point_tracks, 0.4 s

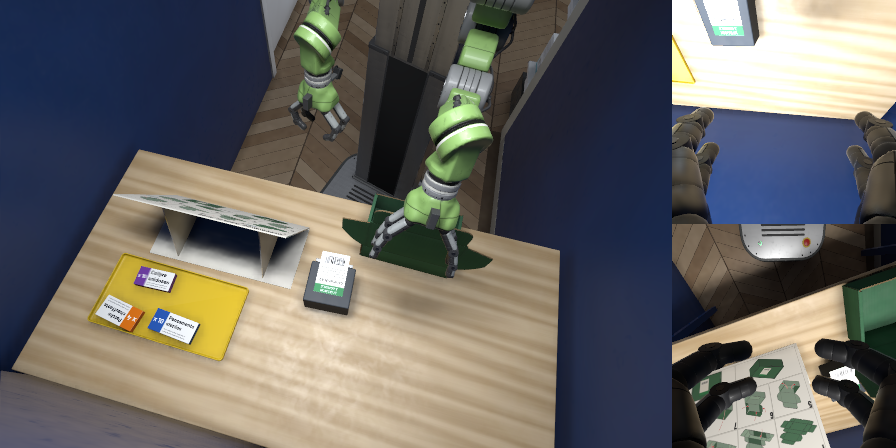R -43 -236 1033, -2 55 83, 84 46 -28, 50, tips 18 -33 132, 18 33 132, -18 33 132, -18 -33 132. L 145 60 774, -17 77 61, 97 24 -3, 126, tips 19 73 146, 18 -73 147, -18 -73 146, -18 72 146. Base. Camera 1101, 2 -43 -90
0: (317.4, 90.1, 0.933)
1: (306.5, 123.8, 1.043)
2: (329.7, 134.8, 1.023)
3: (0.018, -0.033, 0.132)
4: (0.018, 0.033, 0.132)
5: (-0.018, 0.033, 0.132)
6: (-0.018, -0.033, 0.132)
10: (431.8, 203.8, 0.701)
11: (449.6, 264.3, 0.771)
12: (374.1, 245.4, 0.776)
13: (0.019, 0.073, 0.146)
14: (0.018, -0.073, 0.147)
15: (-0.018, -0.073, 0.146)
16: (-0.018, 0.072, 0.146)
base: (0.000, 0.000, 0.000)

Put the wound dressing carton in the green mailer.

0: (317.4, 90.2, 0.933)
1: (306.5, 123.9, 1.043)
2: (329.7, 134.9, 1.023)
3: (0.018, -0.034, 0.133)
4: (0.018, 0.032, 0.132)
5: (-0.018, 0.033, 0.131)
10: (431.7, 203.7, 0.701)
11: (449.6, 264.3, 0.771)
12: (374.0, 245.4, 0.776)
14: (0.018, -0.073, 0.146)
15: (-0.018, -0.072, 0.146)
base: (0.102, -0.066, -0.158)
